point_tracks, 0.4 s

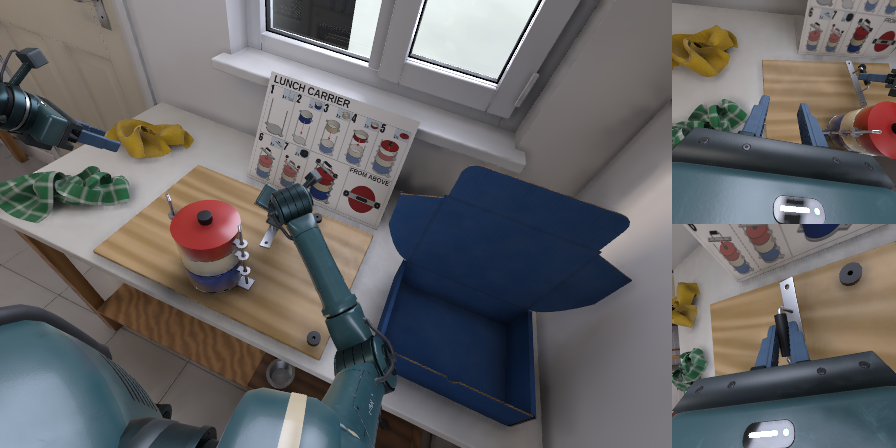R -140 -35 755, -30 0 96, 82 51 25, 15. L -446 -163 603, 31 8 95, 80 52 -31, 40. Base. Camera 1387, 14 -65 -74
0: (283.9, 205.9, 0.641)
1: (270.5, 204.8, 0.751)
2: (283.2, 212.4, 0.760)
10: (25.1, 112.6, 0.490)
11: (112.0, 145.4, 0.594)
12: (94.3, 131.7, 0.613)
base: (0.000, 0.000, 0.000)

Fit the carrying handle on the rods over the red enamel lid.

0: (291.8, 187.2, 0.606)
1: (269.4, 193.2, 0.708)
2: (277.6, 196.3, 0.716)
10: (25.1, 112.6, 0.490)
11: (112.0, 145.4, 0.594)
12: (94.3, 131.8, 0.613)
